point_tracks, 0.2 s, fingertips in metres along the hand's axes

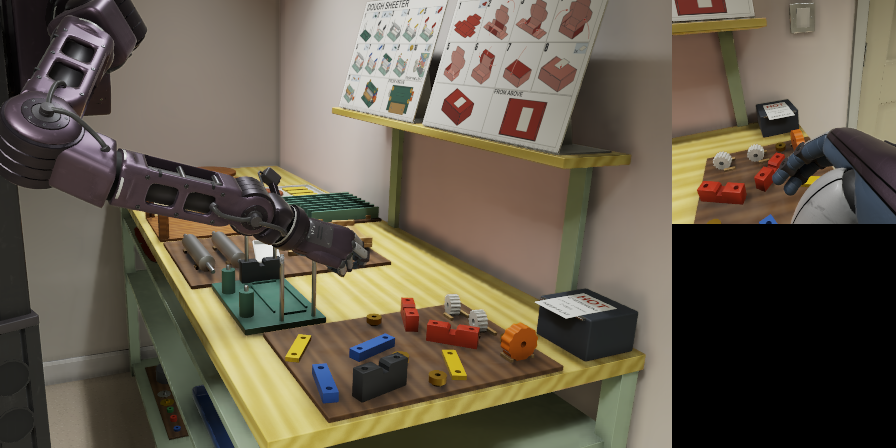R 5 54 988, 15 50 86, 98 2 -18, 37, tips 13 15 105, 20 64 105, 5 64 105, -9 34 56, -18 33 50. Base. Camera 486, 3 -96 -26
0: (326.1, 219.3, 0.885)
1: (320.4, 257.7, 0.993)
2: (356.5, 258.8, 0.983)
3 thumb: (0.013, 0.015, 0.105)
4 index: (0.020, 0.064, 0.105)
5 middle: (0.005, 0.064, 0.105)
6 ring: (-0.009, 0.034, 0.056)
7 little: (-0.018, 0.033, 0.050)
base: (0.000, 0.000, 0.000)

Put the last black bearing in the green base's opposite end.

0: (322.0, 248.3, 0.862)
1: (330.8, 283.8, 0.971)
2: (365.7, 289.0, 0.947)
6 ring: (-0.009, 0.033, 0.056)
